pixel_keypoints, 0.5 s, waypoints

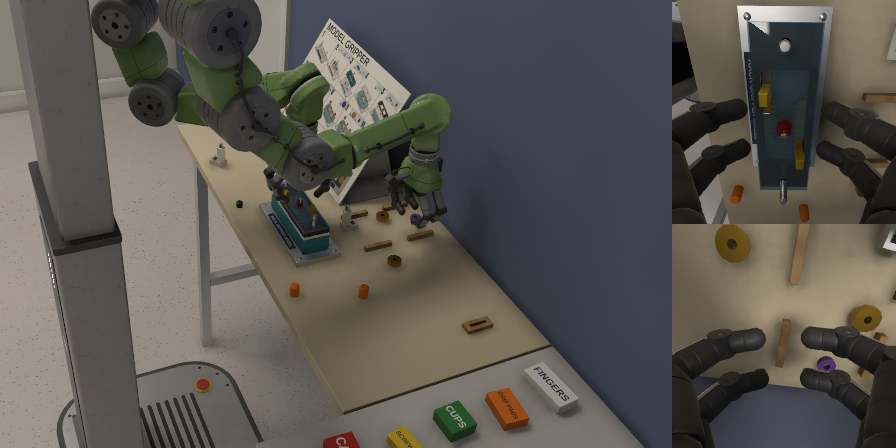R 167 -15 1671, -6 79 61, -58 -53 62, 25, tips 18 -20 131, 18 20 131, -18 20 130, -18 -21 131. L -80 -65 1656, -8 79 61, 91 -19 37, 57, tips 18 37 139, 18 -36 138, -18 -36 137, -18 36 138. Base. Camera 1050, 8 -79 -60

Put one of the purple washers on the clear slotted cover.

R579412545580486545568469544t500500500i500500500m500500500r500500500 L439342562449410554426412564t500488492i500512493m500512493r500488493 B500500500
